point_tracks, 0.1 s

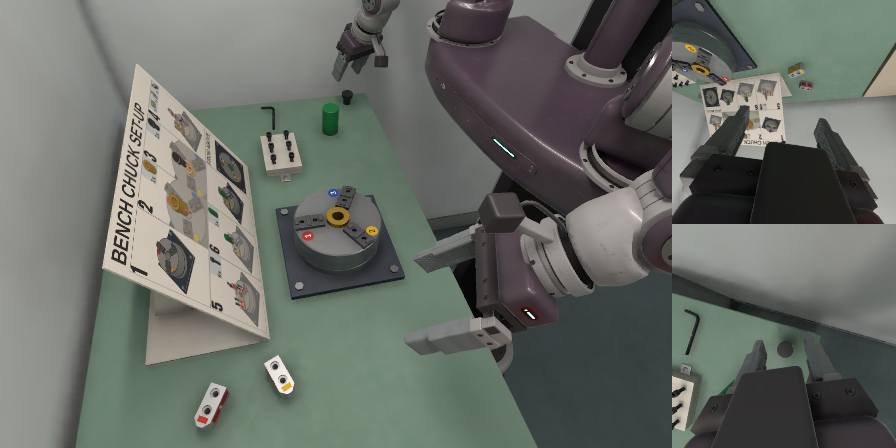R 28 -395 1019, -29 34 89, 78 -46 43, 54. L 97 80 426, -69 37 63, -22 71 -67, 94. Base. Camera 624, 4 -63 -77
0: (362.5, 33.9, 0.911)
1: (334.8, 74.0, 1.003)
2: (356.9, 65.5, 1.034)
10: (537.1, 262.6, 0.351)
11: (421.0, 345.9, 0.388)
12: (428.5, 256.6, 0.464)
base: (0.000, 0.000, 0.000)

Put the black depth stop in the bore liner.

0: (362.1, 38.0, 0.921)
1: (335.0, 77.1, 1.013)
2: (357.1, 68.6, 1.044)
10: (537.0, 262.7, 0.351)
11: (420.9, 346.0, 0.388)
12: (428.3, 256.7, 0.464)
base: (0.000, 0.000, 0.001)
